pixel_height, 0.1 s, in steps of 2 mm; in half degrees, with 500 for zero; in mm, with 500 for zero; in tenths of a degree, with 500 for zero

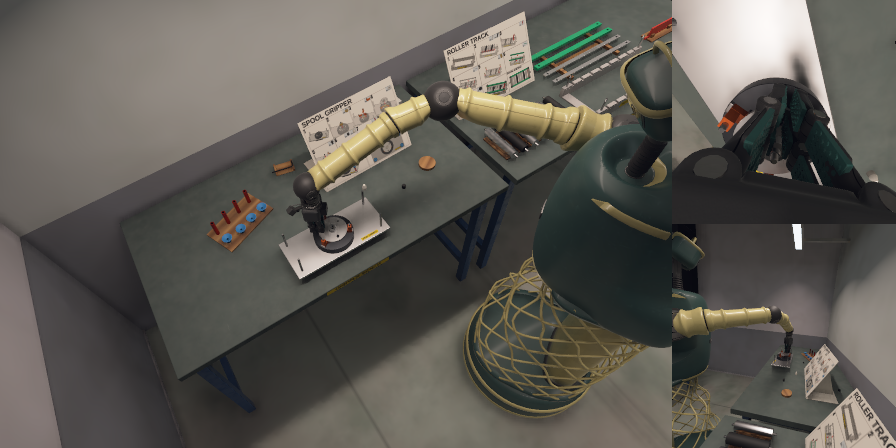R -209 1331 880, 0 100 0, 10 0 99, 8. Base. Camera 2289, -9 83 55, 99 11 0

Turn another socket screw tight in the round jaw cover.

R317225480501529501492
